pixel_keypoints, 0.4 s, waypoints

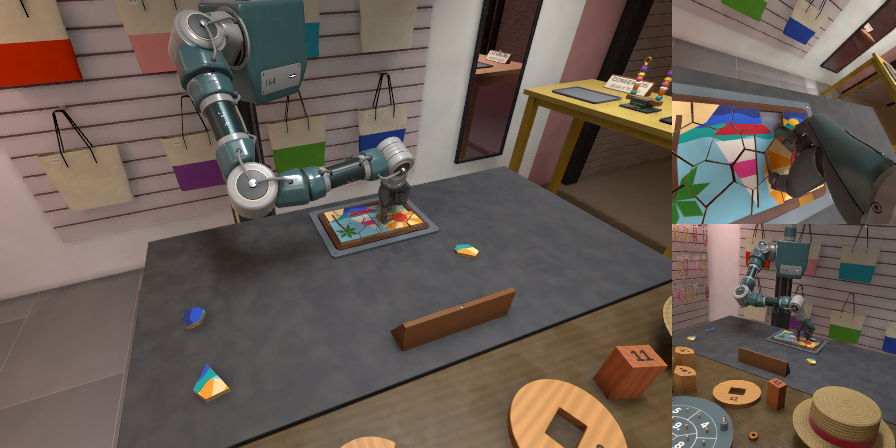R 139 -26 955, -2 88 47, 27 -45 85, 26, tips 15 18 124, 16 73 125, 6 45 64, -10 42 57, -22 41 52. Base. Camera 562, -3 -82 -58

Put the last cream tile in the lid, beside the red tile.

R553423511547488509550482497t501508499i501492499m500500500r500499500l501500500 B500500500
